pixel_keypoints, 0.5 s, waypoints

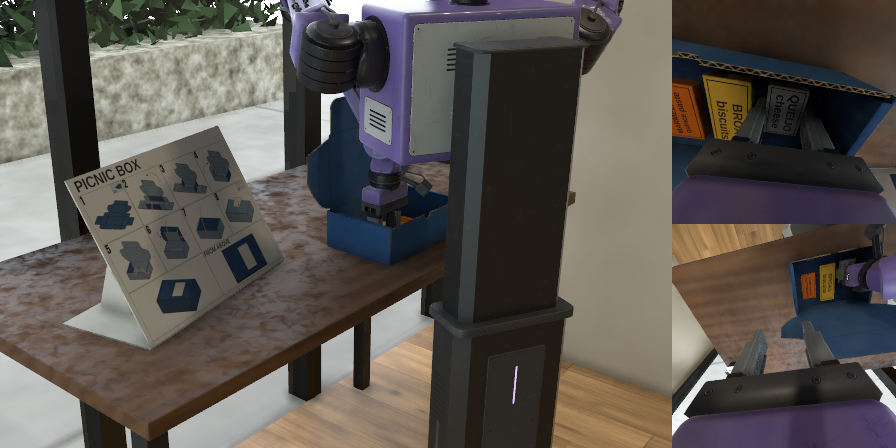R 230 -334 1837, -1 94 35, -65 26 -72, 51. L 100 35 1772, 0 94 35, -66 26 -71, 47. Base. Camera 671, 0 -94 -35

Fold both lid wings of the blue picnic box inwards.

R607184500614266500595272500 L548438499534527497557512501 B500500499
